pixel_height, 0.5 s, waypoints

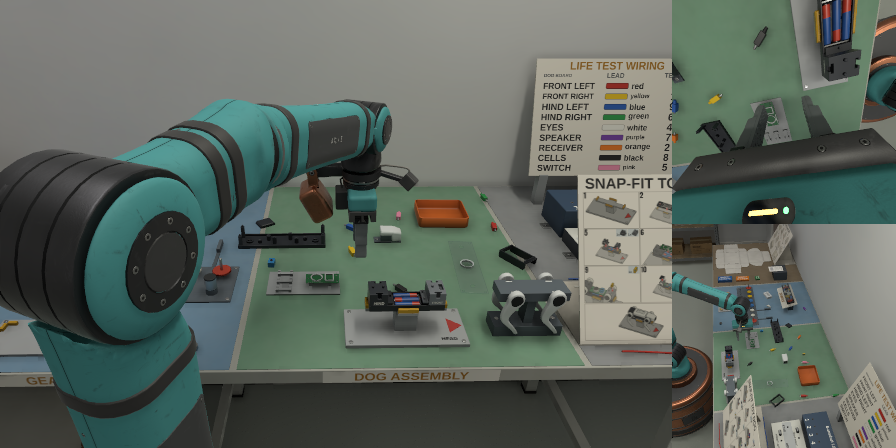R 47 482 800, 1 100 0, 3 0 -100, 49. Camera 616, 0 48 87, 100 0 0

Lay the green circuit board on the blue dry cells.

R318256067501501501500
